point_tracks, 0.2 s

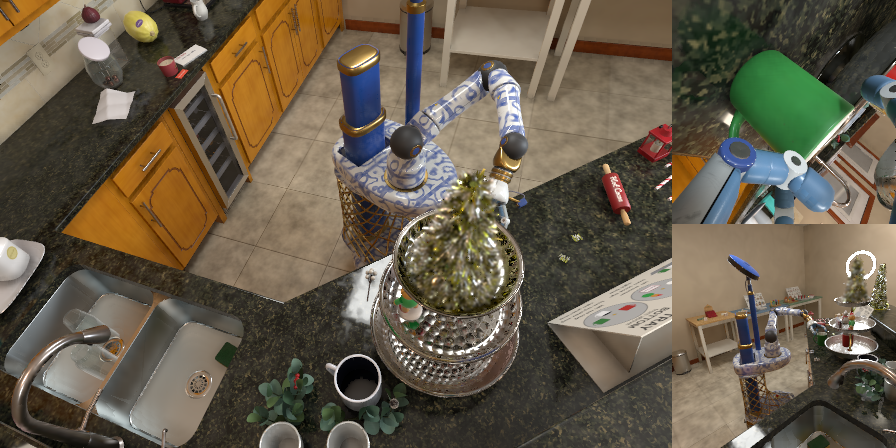R 402 17 1210, -36 93 12, -40 -4 -92, 91, tips 0 23 101, 60 34 147, -60 35 147. Base. Camera 1110, -12 -58 -81
0: (493.7, 189.4, 1.196)
1: (478.5, 229.5, 1.261)
2: (474.9, 228.5, 1.159)
3: (0.000, 0.023, 0.101)
4: (0.060, 0.034, 0.147)
5: (-0.060, 0.035, 0.147)
base: (0.000, 0.000, 0.000)

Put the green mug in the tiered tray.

0: (491.0, 195.4, 1.198)
1: (476.3, 235.2, 1.262)
2: (472.6, 234.8, 1.161)
3: (0.000, 0.022, 0.101)
4: (0.059, 0.034, 0.147)
5: (-0.060, 0.034, 0.147)
